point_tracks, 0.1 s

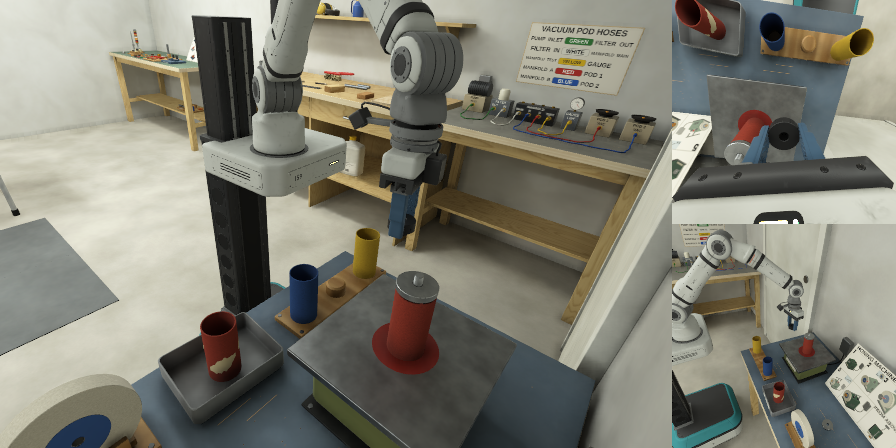R 101 -2 558, -4 87 49, 48 -41 77, 39. Base. Camera 549, 5 -87 -50
0: (412.3, 145.2, 0.499)
1: (394.2, 229.9, 0.535)
2: (407.5, 213.9, 0.581)
base: (0.000, 0.000, 0.000)

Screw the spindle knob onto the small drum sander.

0: (420.5, 140.9, 0.468)
1: (410.5, 231.1, 0.505)
2: (404.5, 214.3, 0.548)
